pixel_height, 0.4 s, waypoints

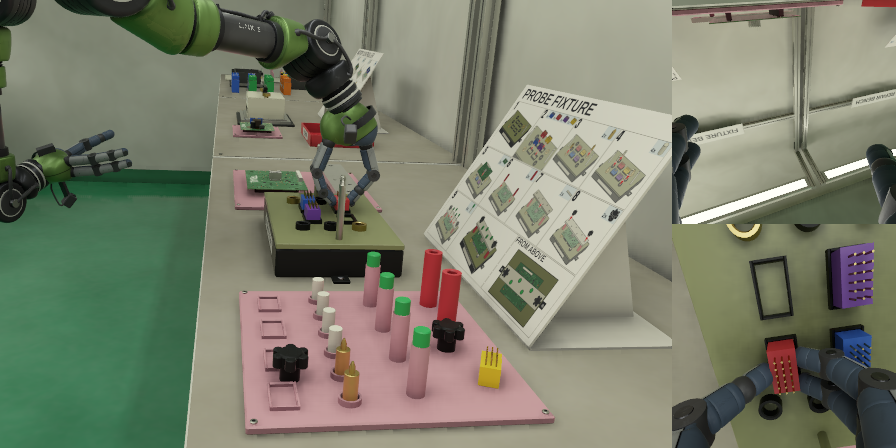R 26 260 1049, -3 100 0, -99 -3 -11, 14, tips 0 -16 144, 12 15 145, -12 16 145. L -414 245 1277, 86 -31 41, -47 -13 87, 126, tips 0 75 145, 12 -74 147, -12 -74 147. Base. Camera 325, 2 28 96, 100 -6 0

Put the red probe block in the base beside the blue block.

R340201057500500500486t500515494i500488496m500488496 L113146080500500500500t500500500i500500500m500500500 B500500500
